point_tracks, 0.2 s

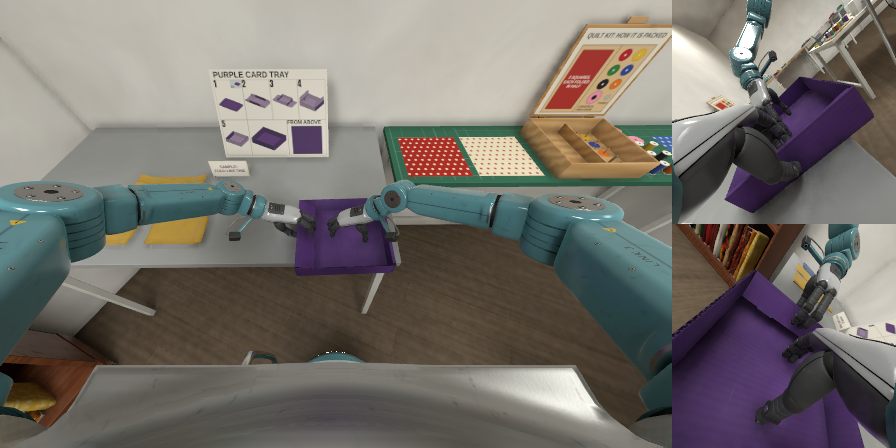R 39 37 687, -2 57 82, -98 -19 11, 85, tips 15 -3 125, 21 97 126, 4 97 126. L -102 27 669, 33 53 78, -94 22 25, 30, tips 15 -26 124, 21 -71 125, 4 -72 124. Base. Head 0 55. Camera 600, 0 -57 -82
0: (350.7, 211.2, 0.588)
1: (364.8, 238.4, 0.681)
2: (331.1, 231.7, 0.693)
3: (0.015, -0.003, 0.125)
4: (0.021, 0.097, 0.126)
5: (0.004, 0.097, 0.126)
10: (279.8, 208.8, 0.576)
11: (293.3, 233.7, 0.676)
12: (308.6, 230.2, 0.663)
13: (0.015, -0.026, 0.124)
14: (0.021, -0.071, 0.125)
15: (0.004, -0.072, 0.124)
base: (0.000, 0.000, 0.000)
head: (0.000, 0.961)

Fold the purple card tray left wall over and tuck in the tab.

0: (351.4, 213.7, 0.595)
1: (362.9, 240.1, 0.688)
2: (334.1, 234.4, 0.698)
3: (0.015, 0.006, 0.126)
5: (0.004, 0.092, 0.126)
10: (285.0, 209.7, 0.580)
11: (295.8, 234.4, 0.679)
12: (306.9, 232.6, 0.673)
13: (0.016, -0.030, 0.124)
14: (0.021, -0.070, 0.125)
15: (0.004, -0.069, 0.124)
